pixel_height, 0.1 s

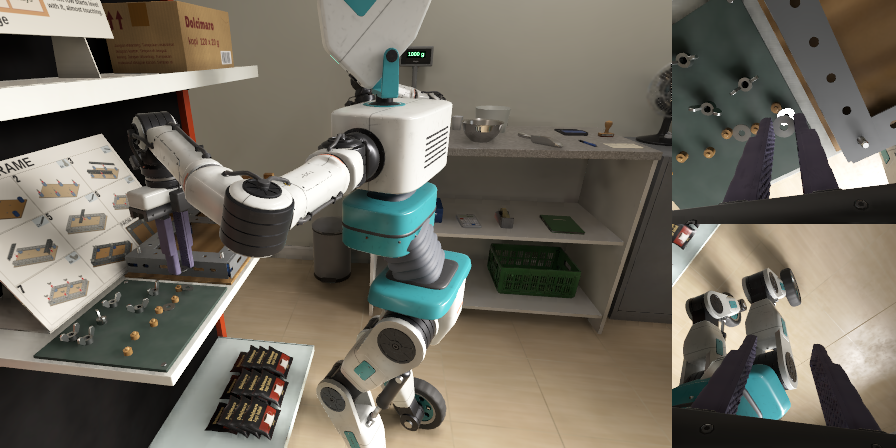R 124 328 1302, 15 96 -25, 86 0 50, 56. L -311 375 667, -1 100 -1, 48 1 88, 21. Base. Camera 435, -1 40 92, 100 1 0

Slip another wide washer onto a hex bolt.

R373157107500500500500 L196249062501500499479
